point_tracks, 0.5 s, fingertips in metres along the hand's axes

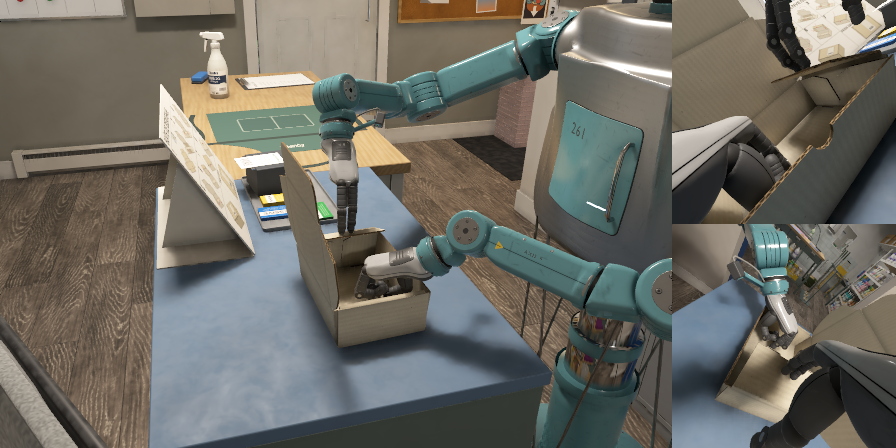R 19 -21 1074, 0 86 51, 3 51 -86, 83, tips 16 -1 124, 21 95 125, 4 100 125. L 65 136 988, -23 78 58, 97 22 10, 0, tips 21 -44 81, 17 -49 125, 6 -43 75. Base. Camera 1430, 0 -89 -45
0: (345.6, 153.1, 1.012)
1: (344.1, 199.0, 1.118)
2: (346.7, 226.0, 1.030)
3 thumb: (0.016, -0.001, 0.124)
4 index: (0.021, 0.095, 0.125)
5 middle: (0.004, 0.100, 0.125)
10: (392.5, 249.6, 0.918)
11: (377.9, 303.0, 0.989)
12: (366.8, 300.6, 0.987)
13 thumb: (0.021, -0.044, 0.081)
14 index: (0.017, -0.049, 0.125)
15 middle: (0.006, -0.043, 0.075)
base: (0.000, 0.000, 0.000)

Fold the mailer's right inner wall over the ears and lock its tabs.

0: (347.0, 172.7, 0.995)
1: (343.3, 215.1, 1.099)
2: (348.1, 241.2, 1.034)
3 thumb: (0.016, 0.010, 0.124)
4 index: (0.021, 0.083, 0.125)
5 middle: (0.004, 0.088, 0.125)
10: (392.1, 252.6, 0.920)
11: (378.3, 305.9, 0.990)
12: (367.1, 303.6, 0.989)
13 thumb: (0.021, -0.044, 0.082)
14 index: (0.016, -0.052, 0.126)
